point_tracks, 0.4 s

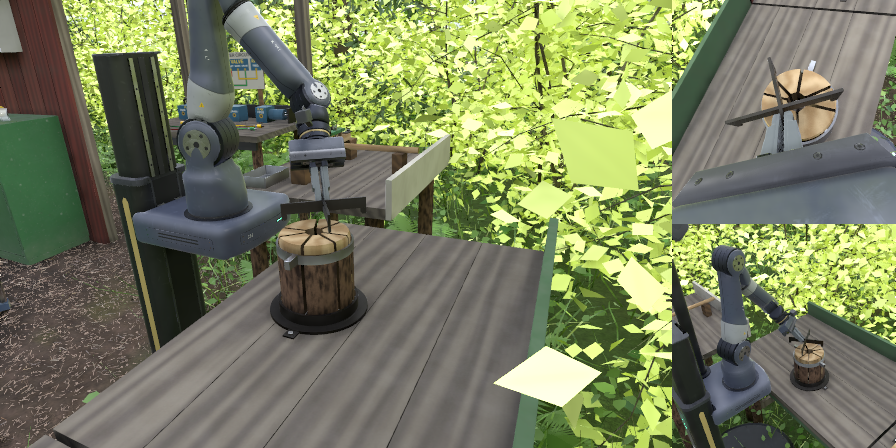R -27 -52 891, 12 94 -31, -99 9 -12, 5. Base. Camera 497, -4 -93 -37
0: (314.6, 142.5, 0.928)
1: (327.4, 196.0, 0.893)
2: (315.0, 197.1, 0.890)
base: (0.000, 0.000, 0.000)

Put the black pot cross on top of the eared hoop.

0: (306.2, 149.9, 0.913)
1: (316.8, 204.9, 0.876)
2: (306.5, 205.7, 0.874)
